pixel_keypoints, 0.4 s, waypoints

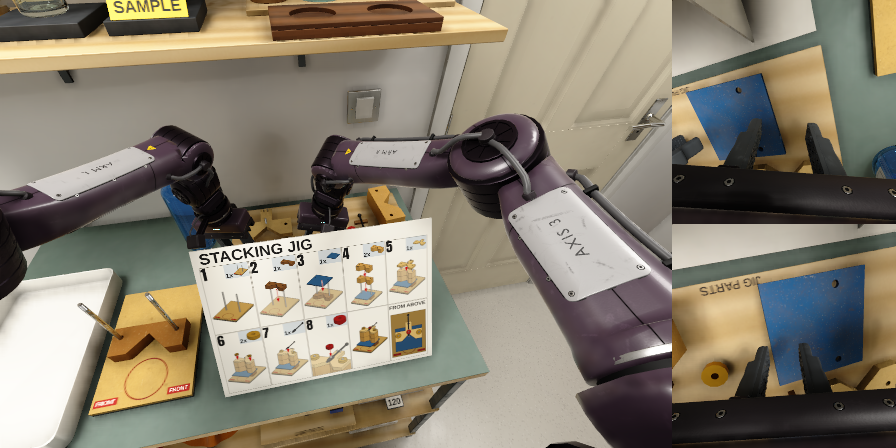R -54 53 769, -25 69 67, -96 -11 -25, 30. L -217 63 714, 19 66 73, -97 0 26, 45. Base. Head -11 46. Camera 1511, 0 -69 -73

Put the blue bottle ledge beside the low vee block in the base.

R489480505487531505469531501 L404491561415543545440532562 B500500500
